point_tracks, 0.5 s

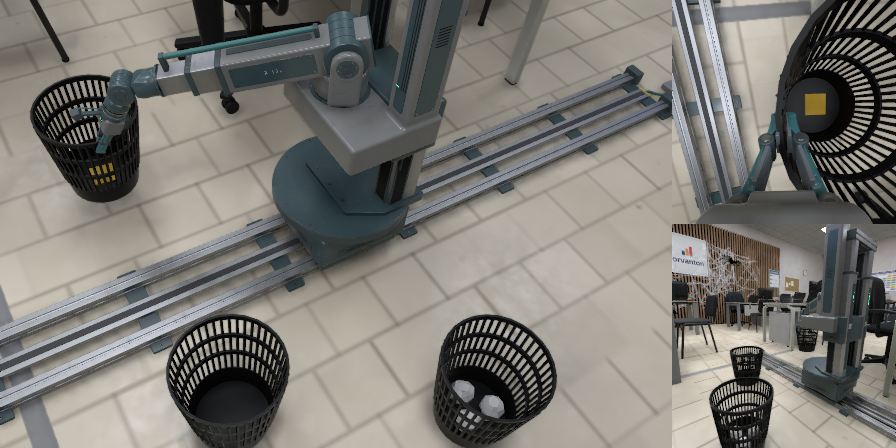R -657 -216 1840, -48 59 65, -40 -81 43, 4. Base. Camera 1772, 9 -62 -78
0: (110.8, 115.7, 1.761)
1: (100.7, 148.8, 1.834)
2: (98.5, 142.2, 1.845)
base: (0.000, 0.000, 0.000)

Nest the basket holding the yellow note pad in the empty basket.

0: (121.0, 121.3, 1.639)
1: (109.3, 158.2, 1.707)
2: (106.0, 152.7, 1.714)
